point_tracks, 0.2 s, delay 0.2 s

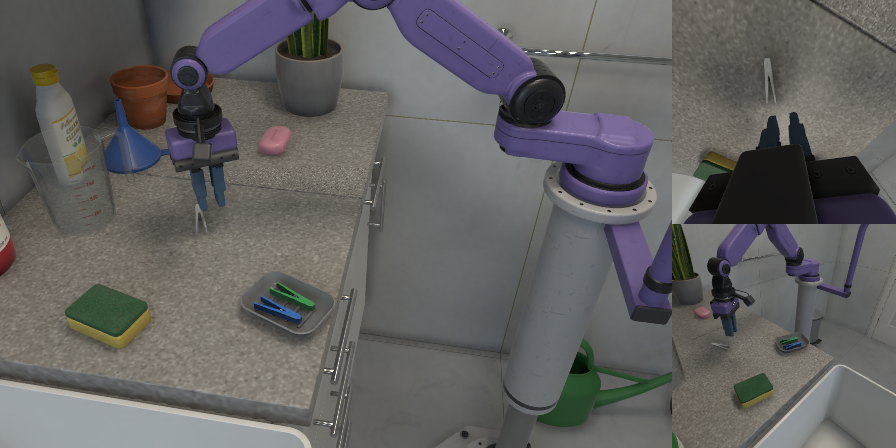R -199 -41 930, 0 79 61, 92 -24 32, 17. Camera 611, 1 -79 -61
0: (199.2, 130.0, 0.857)
1: (198.1, 200.0, 0.925)
2: (221.1, 194.6, 0.936)

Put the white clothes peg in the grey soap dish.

0: (183.6, 120.5, 0.906)
1: (183.2, 186.6, 0.975)
2: (205.8, 183.4, 0.983)
